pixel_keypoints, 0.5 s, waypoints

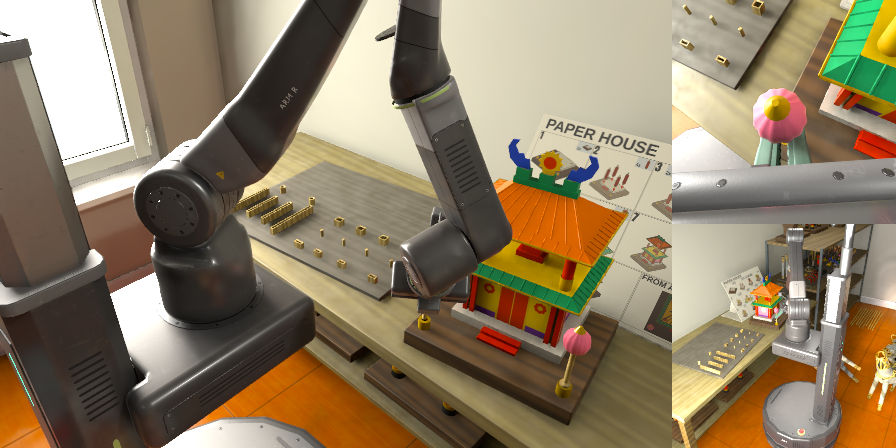R 150 118 872, 11 33 94, 99 7 -14, 6. Base. Camera 651, -2 -86 -52

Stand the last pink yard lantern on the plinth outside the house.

R592590508583614506595615507 B500500500
